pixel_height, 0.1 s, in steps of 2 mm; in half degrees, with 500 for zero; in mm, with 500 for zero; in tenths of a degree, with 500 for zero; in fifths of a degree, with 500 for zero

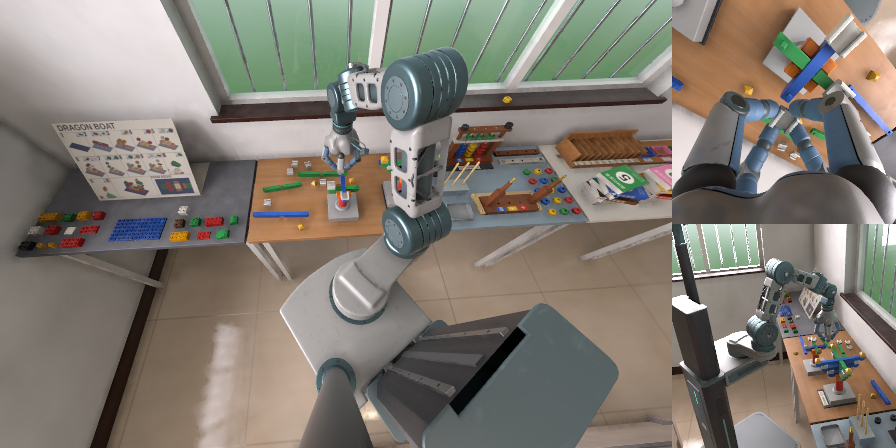R 18 605 573, -1 100 1, -100 -1 5, 24, tips 0 -22 157, 22 0 156, 0 22 156, -21 0 156. Base. Head -36 61. Camera 1530, 0 88 48, 100 0 0

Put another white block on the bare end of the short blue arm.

R342169460499499499485t500506498i490500496m500490496r510500496 B500500500
